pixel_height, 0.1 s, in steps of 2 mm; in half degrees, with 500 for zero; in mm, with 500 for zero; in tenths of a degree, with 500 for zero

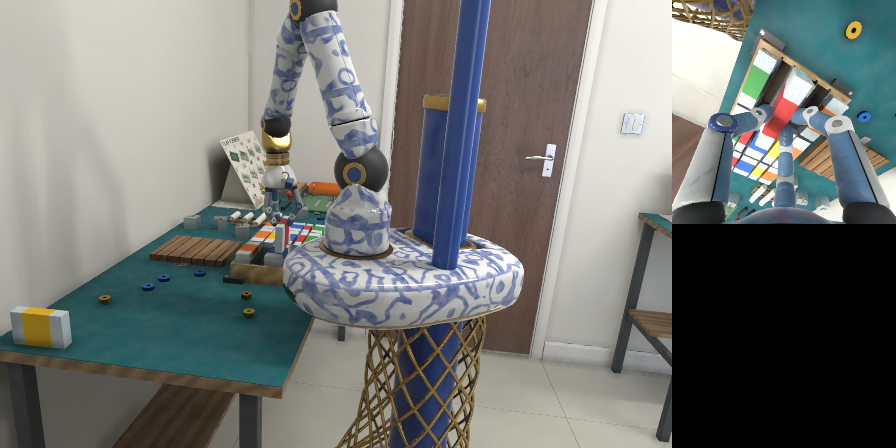R -124 379 1297, 7 100 -1, -99 7 13, 19, tips 0 -22 147, 13 9 146, -11 10 145. Base. Camera 1342, 1 28 96, 100 -5 0

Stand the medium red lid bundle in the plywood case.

R287222477501501499485t500511496i499494498m503492497 B500500500
